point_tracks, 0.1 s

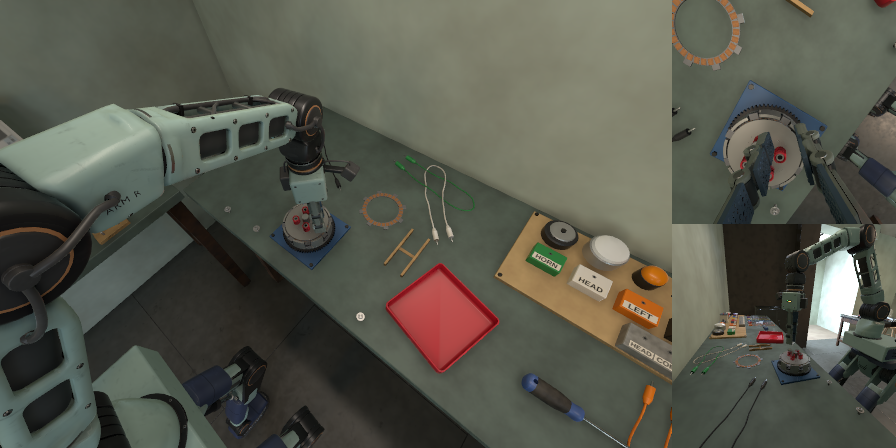R -40 -12 685, 8 54 84, 10 83 -54, 28. Base. Camera 689, -9 -53 -84
0: (309.6, 183.5, 0.584)
1: (316.9, 209.0, 0.698)
2: (318.4, 226.6, 0.672)
base: (0.000, 0.000, 0.000)

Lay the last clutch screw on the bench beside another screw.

0: (303.4, 172.5, 0.605)
1: (311.9, 198.7, 0.719)
2: (312.8, 215.4, 0.693)
